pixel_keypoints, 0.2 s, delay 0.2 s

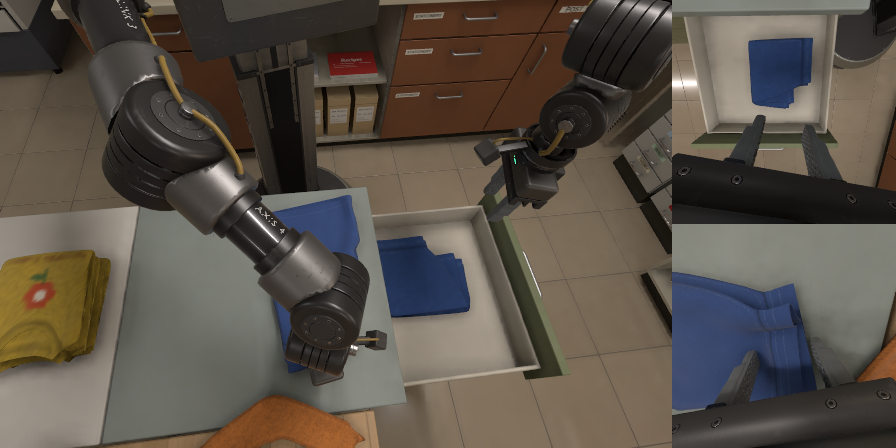R -31 222 624, -6 38 92, 26 90 -35, 62. L 269 -38 591, -11 47 87, 12 -87 48, 44. Base. Camera 1523, 3 -46 -89

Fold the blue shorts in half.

R482677506476653501486710510 L699400500654444500657491500
